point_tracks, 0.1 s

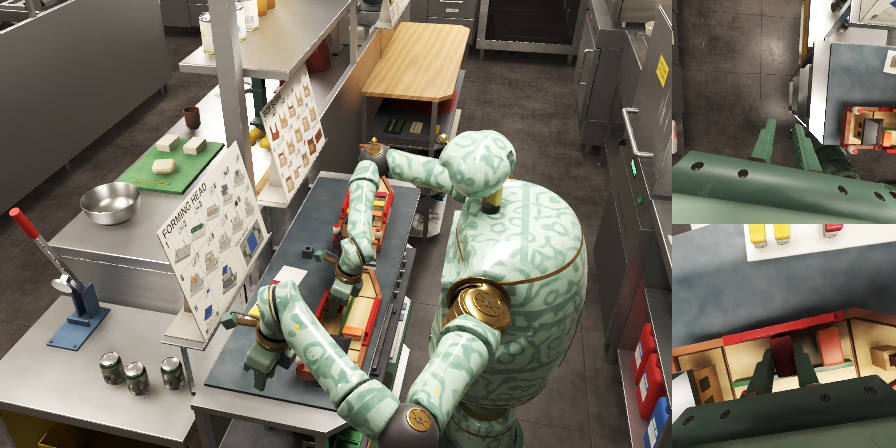R -6 220 1630, -28 75 61, 25 -55 80, 26. L -135 291 1177, -21 74 64, 42 -52 74, 24. Base. Camera 2081, -2 -82 -57
0: (345.9, 275.2, 1.558)
1: (330.4, 312.9, 1.612)
2: (334.9, 301.3, 1.649)
10: (272.8, 337.5, 1.100)
11: (269.4, 368.6, 1.194)
12: (257.6, 385.0, 1.161)
base: (0.000, 0.000, 0.000)

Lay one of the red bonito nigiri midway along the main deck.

0: (346.5, 276.8, 1.560)
1: (330.8, 314.1, 1.615)
2: (335.2, 302.7, 1.651)
10: (272.9, 337.4, 1.100)
11: (269.5, 368.5, 1.194)
12: (257.7, 385.0, 1.161)
